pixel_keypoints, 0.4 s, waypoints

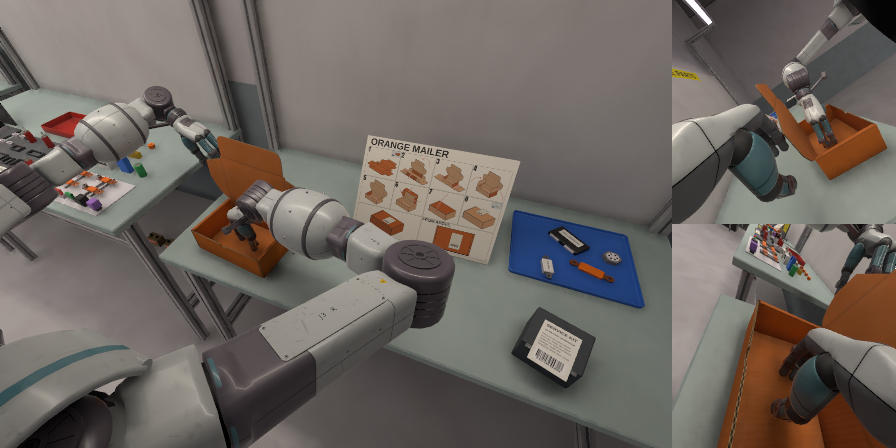R -275 50 1024, 3 71 70, -64 -53 56, 44, tips 21 25 154, 29 88 155, 6 91 155. L -399 -197 1069, 39 78 49, -77 -1 64, 45, tips 21 -25 153, 30 -90 155, 6 -91 155. Base. Camera 772, -3 -71 -71

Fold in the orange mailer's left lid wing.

R405487515419539510408520515t502501500i501506501m500501500 L350366489367418490377414489t500500500i500500500m500499499 B500500500
